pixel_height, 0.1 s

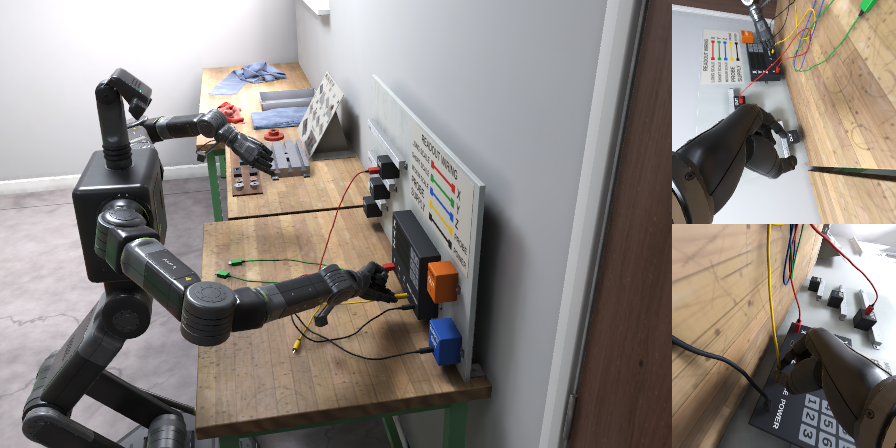R 111 844 1300, 85 51 14, -18 2 98, 0, tips 19 38 124, 16 54 125, 7 44 67, -10 41 60, -21 40 54. L -229 713 1818, 62 70 35, -50 0 87, 19, tips 15 -23 125, 15 -70 126, 7 -44 74, -10 -40 66, -22 -39 59. Base. Camera 908, -1 44 90, 100 3 0

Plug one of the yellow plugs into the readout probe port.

R397293068500501498500t496507498i501493497m500500500r500500500l500500501 L268170195500500500500t500500500i500500500r500500500l500500500 B500500500
